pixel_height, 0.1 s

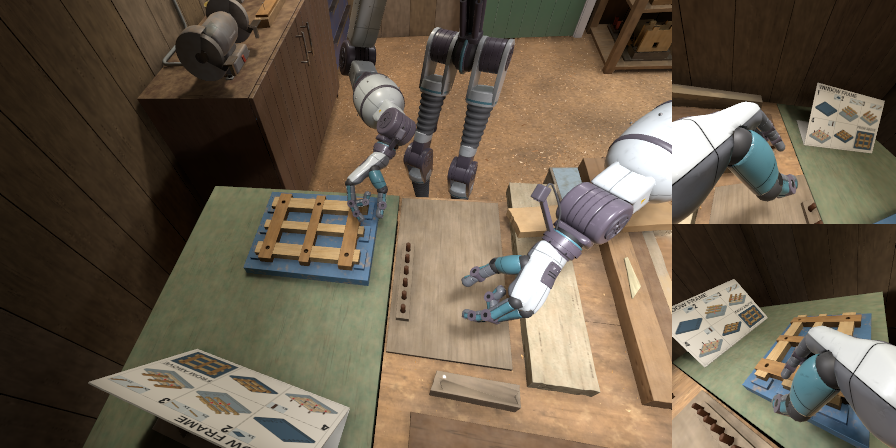R -15 791 626, 10 64 -76, -100 6 -8, 17, tips 21 31 153, 23 83 155, 8 54 93. L 172 672 308, -72 68 15, 19 -2 98, 28, tips 22 -24 153, 22 -92 155, 9 -55 93. Camera 892, -11 79 60, 99 13 0

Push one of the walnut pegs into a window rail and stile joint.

R378216101497480498496t500503500i500498500m500500500 L470296221500500500501t500500500i500500500m500500500
